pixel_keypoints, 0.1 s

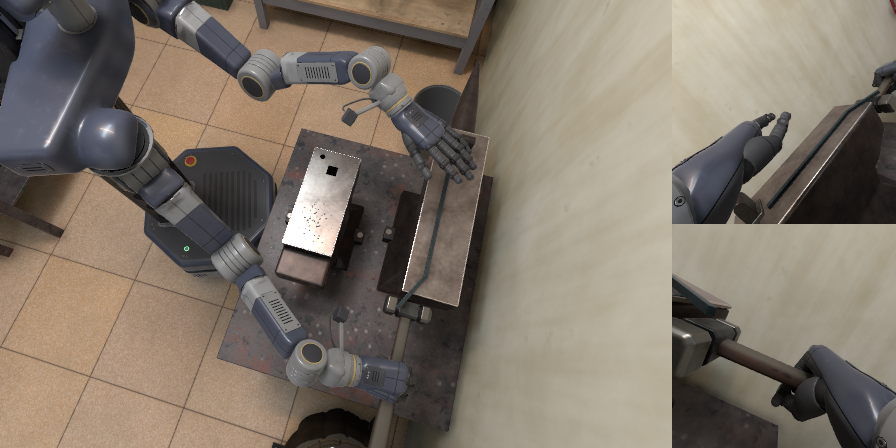R 157 310 831, 58 25 78, 79 8 -61, 0, tips 13 48 116, 21 26 113, 6 39 74, -10 37 68, -22 38 64. L 195 -120 829, 33 63 71, -63 -41 66, 33, tips 60 -95 80, 28 -140 101, 4 -146 110, -17 -139 104, -42 -111 97. Camera 1646, 0 -32 -95

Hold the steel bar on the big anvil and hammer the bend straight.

R544721494567711496576716496t505506498i502491493m501500495r500501494l501501495 L579347500581409497598420502t497492492i499497496m500493493r500494493l502491492
